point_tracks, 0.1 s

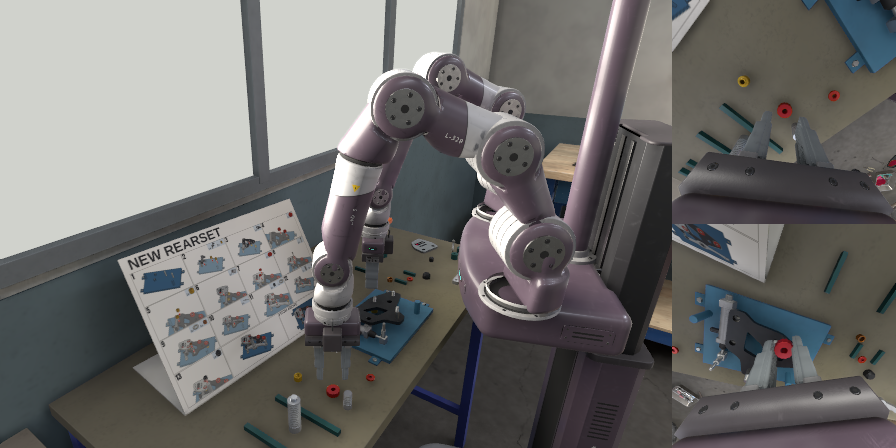R 86 134 1046, 0 92 40, 9 -40 91, 25. L -6 269 802, 0 92 40, 100 0 1, 35. Base. Camera 623, 0 -92 -39
0: (372.5, 233.6, 0.998)
1: (370.6, 283.6, 1.025)
2: (370.9, 274.1, 1.066)
10: (331.4, 314.5, 0.754)
11: (346.3, 368.7, 0.802)
12: (316.7, 368.7, 0.801)
base: (0.000, 0.000, 0.000)

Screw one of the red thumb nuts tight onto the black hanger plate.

0: (376.0, 241.2, 0.990)
1: (374.5, 288.7, 1.028)
2: (373.6, 284.3, 1.046)
10: (331.5, 314.5, 0.754)
11: (346.4, 368.6, 0.802)
12: (316.7, 368.7, 0.801)
